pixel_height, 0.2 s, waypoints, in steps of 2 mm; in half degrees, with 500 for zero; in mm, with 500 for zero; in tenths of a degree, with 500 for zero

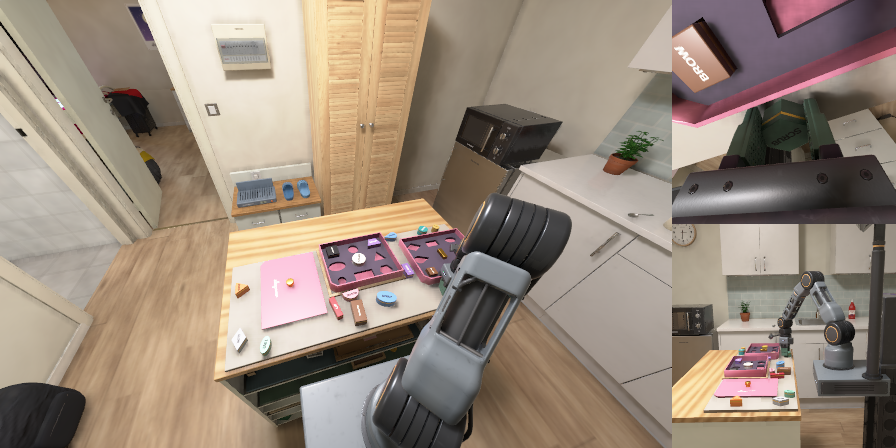R 380 654 413, 0 100 0, 100 0 1, 41. Base. Camera 1581, 0 66 75, 100 0 0

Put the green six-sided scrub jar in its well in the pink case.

R451286470500500500490 B500500500
